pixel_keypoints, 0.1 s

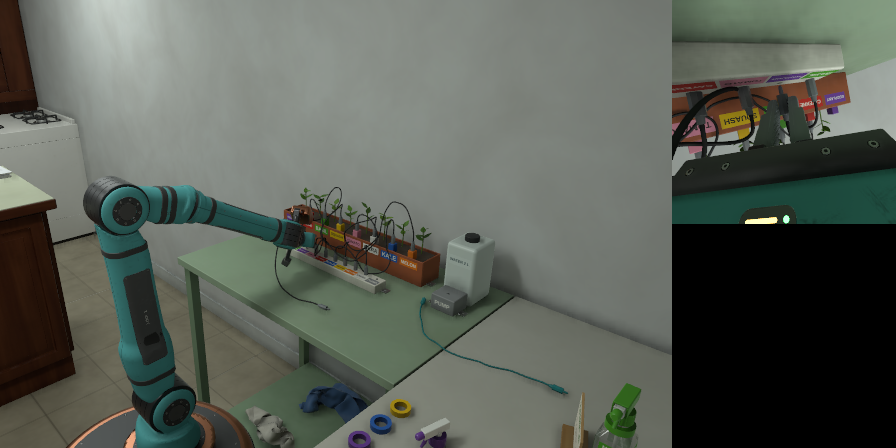R -106 63 1856, 21 14 97, -97 -10 22, 12. Base. Camera 816, 1 -93 -37

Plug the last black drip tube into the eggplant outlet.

R461520505473525506467525504 B500500500
